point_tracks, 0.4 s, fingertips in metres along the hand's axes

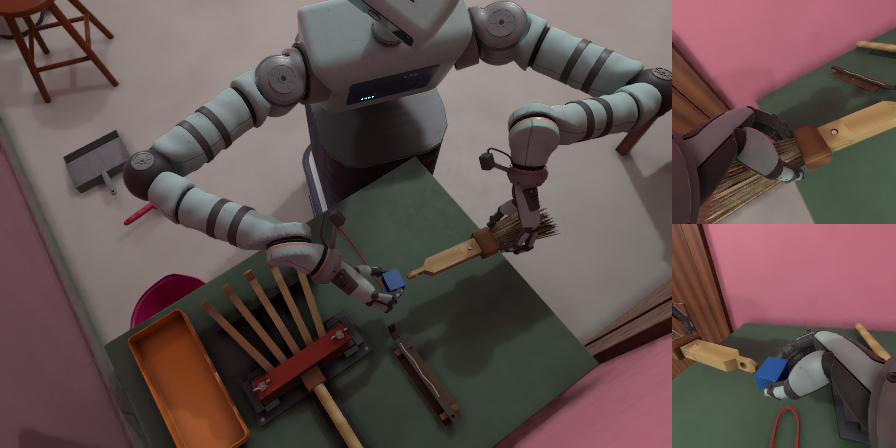R 96 108 912, 72 3 69, 42 78 -47, 29, tips 13 17 106, 21 60 105, 3 59 104. L 303 23 935, -36 54 76, -51 -80 32, 40, tips 7 -11 106, 23 -61 106, 3 -67 106. Base. Camera 947, -5 -43 -90
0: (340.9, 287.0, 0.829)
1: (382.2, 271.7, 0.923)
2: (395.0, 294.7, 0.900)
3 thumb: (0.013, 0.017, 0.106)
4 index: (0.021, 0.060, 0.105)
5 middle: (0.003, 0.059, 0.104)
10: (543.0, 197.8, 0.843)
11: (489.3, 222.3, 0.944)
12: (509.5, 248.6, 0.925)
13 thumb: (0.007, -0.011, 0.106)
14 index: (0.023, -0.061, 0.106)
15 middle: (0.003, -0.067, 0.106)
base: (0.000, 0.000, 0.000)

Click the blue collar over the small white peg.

0: (342.2, 287.2, 0.828)
1: (385.1, 275.3, 0.919)
2: (394.1, 291.4, 0.903)
3 thumb: (0.015, 0.047, 0.098)
4 index: (0.019, 0.046, 0.102)
5 middle: (0.003, 0.046, 0.099)
10: (544.1, 197.2, 0.843)
11: (492.8, 225.0, 0.942)
12: (507.9, 244.7, 0.927)
13 thumb: (0.011, -0.041, 0.100)
14 index: (0.020, -0.048, 0.102)
15 middle: (0.003, -0.053, 0.102)
